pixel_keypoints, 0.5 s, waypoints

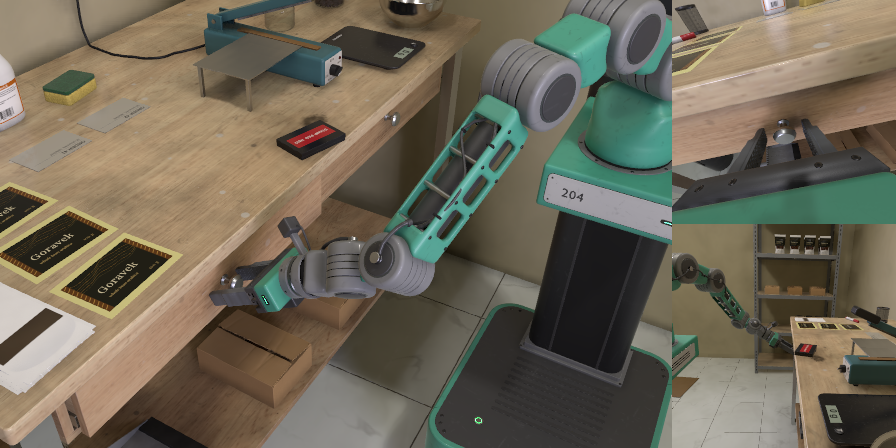R -173 102 1172, -75 14 65, 50 -52 69, 60. Camera 829, 1 -80 -60

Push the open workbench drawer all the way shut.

R428568515365596516393560512
